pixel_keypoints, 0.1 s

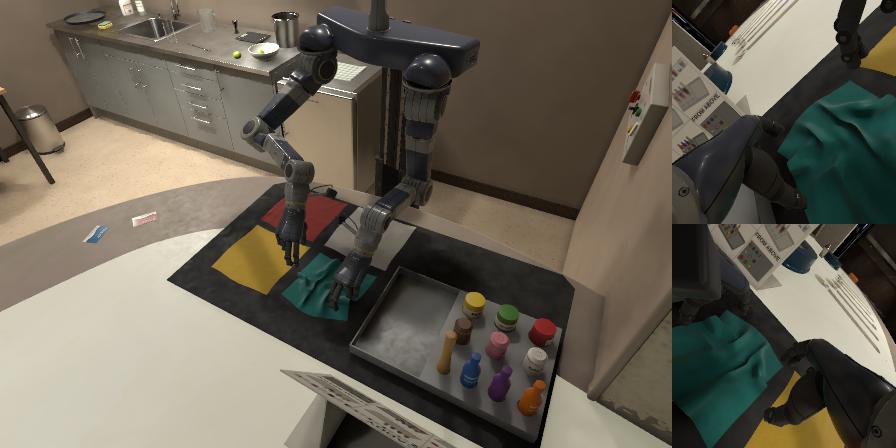R -110 83 1242, 4 75 66, -25 65 -72, 75, tips 15 2 125, 24 92 126, 6 92 125, -10 40 66, -22 39 60. L 29 194 1187, 3 75 66, 62 -53 57, 96, tips 15 10 123, 23 -104 125, 6 -105 125, -10 -41 66, -22 -39 59. Base. Camera 989, -4 -74 -67

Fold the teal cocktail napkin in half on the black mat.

R458495500467525497458555503t500499500i500500500m500500500r500500499l500500500 L509561507519589501500619513t500484501i500514501m500512500r500500500l500500500 B500500500
